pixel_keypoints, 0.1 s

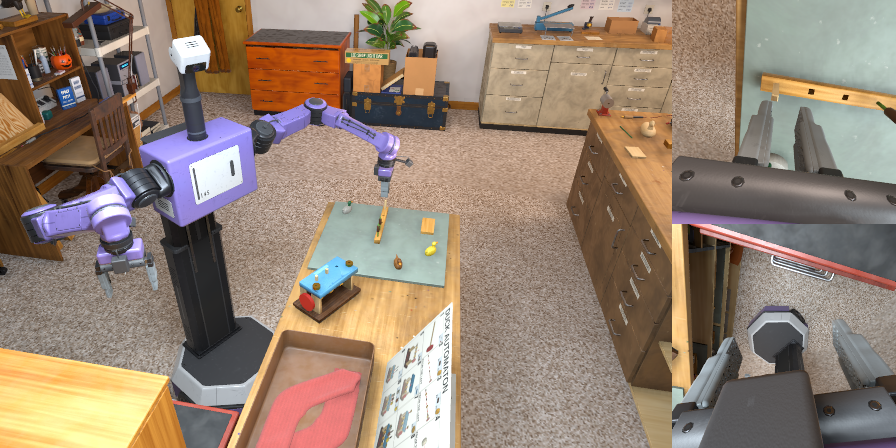R -492 152 1208, 1 83 56, -97 15 -20, 94. L 196 -128 2000, 1 83 55, -23 54 -81, 25. Base. Camera 1130, -1 -83 -56

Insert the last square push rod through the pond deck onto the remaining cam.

R284533500 L550414508548457508550449508
